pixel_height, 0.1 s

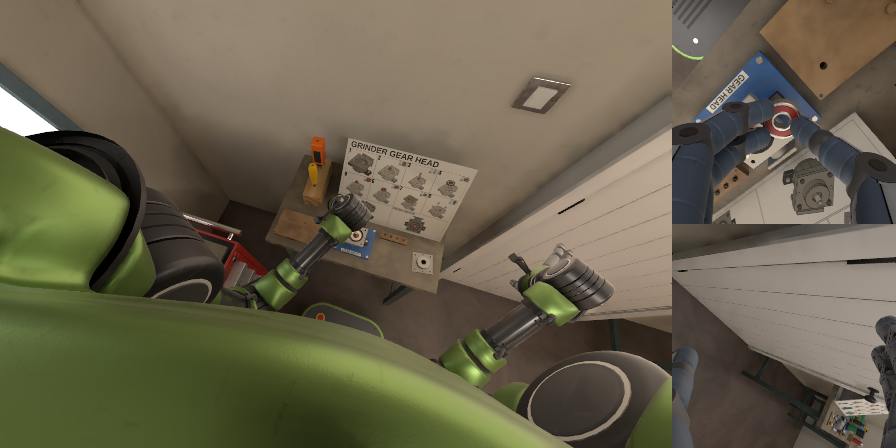R 544 676 171, 59 64 48, 50 -77 41, 126, tips 0 -75 146, 12 74 147, -12 74 147. L 10 796 351, -1 100 0, -40 0 92, 13, tips 0 13 146, 12 -15 148, -12 -17 147. Base. Head 20 66. Camera 918, 0 91 41, 100 0 0

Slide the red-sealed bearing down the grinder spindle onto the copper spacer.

R537267242i500500500m500500500 L347225121500523499487t500492497i500509497m500507498
